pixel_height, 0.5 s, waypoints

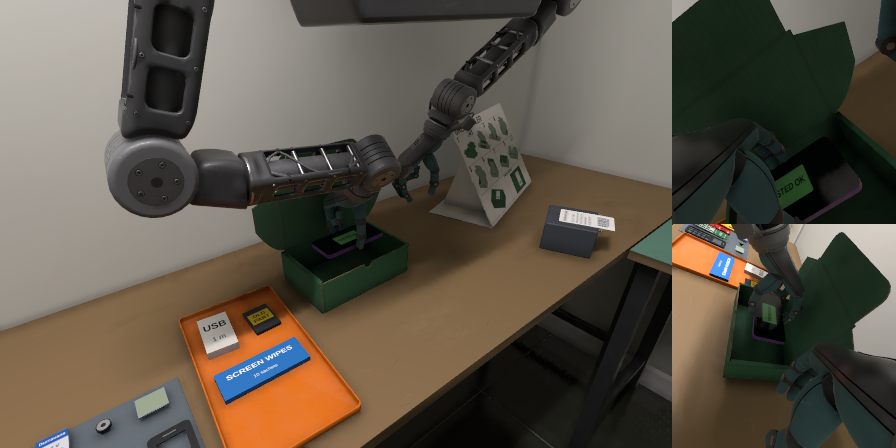R 187 355 833, 18 98 1, -98 18 -10, 42, tips 14 18 124, 23 75 125, 7 75 125, -10 40 66. L 9 402 722, 1 100 0, 60 0 -80, 67, tips 14 -5 124, 24 -86 126, 7 -87 125, -10 -43 56. Base. Camera 513, -2 46 89, 100 4 0

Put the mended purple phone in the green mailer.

R419192157500500500501t500500500i500500500m500500500r500500500 L344244078500502500485t501486500i498511499m500503500r500500500 B500500500
